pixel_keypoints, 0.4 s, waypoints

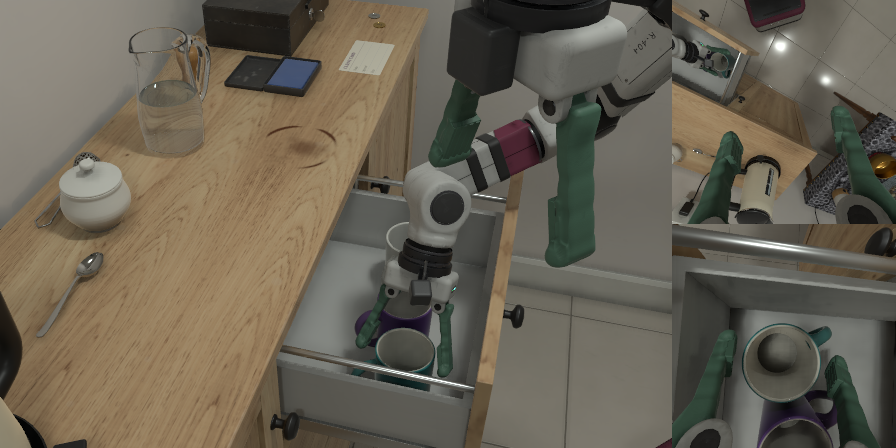R 90 170 985, -19 95 26, -90 -27 34, 100. L 106 -20 460, 0 78 63, 49 55 -68, 100. Camera 1421, 0 -78 -63

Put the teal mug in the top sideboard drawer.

R593454419618615419528571423 L700172500
